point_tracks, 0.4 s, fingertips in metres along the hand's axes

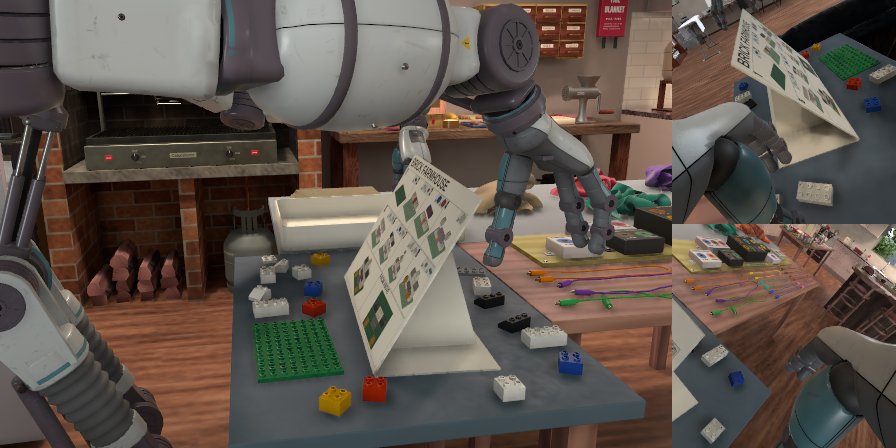R 248 24 715, 2 97 26, 91 -13 39, 119, tips 21 -14 152, 30 130 154, 6 130 155. L 153 -54 1354, -14 95 27, -22 -29 93, 60, tips 22 -17 154, 34 -97 155, 9 -97 154. Base. Camera 1224, -2 -97 -26
0: (548.5, 143.2, 0.684)
1: (494.7, 251.3, 0.687)
2: (584.5, 235.3, 0.742)
3 thumb: (0.021, -0.014, 0.152)
4 index: (0.030, 0.130, 0.154)
5 middle: (0.006, 0.130, 0.155)
10: (411.4, 147.1, 1.321)
11: (396.7, 194.7, 1.391)
12: (408.0, 203.7, 1.317)
13 thumb: (0.022, -0.017, 0.154)
14 index: (0.034, -0.097, 0.155)
15 middle: (0.009, -0.097, 0.154)
base: (0.000, 0.000, 0.000)

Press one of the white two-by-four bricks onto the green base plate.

0: (548.5, 143.0, 0.683)
1: (494.8, 251.2, 0.687)
2: (584.6, 235.2, 0.742)
10: (398.5, 178.1, 1.314)
11: (397.7, 225.6, 1.383)
12: (394.6, 235.0, 1.310)
13 thumb: (0.022, -0.019, 0.154)
14 index: (0.033, -0.095, 0.155)
15 middle: (0.009, -0.096, 0.154)
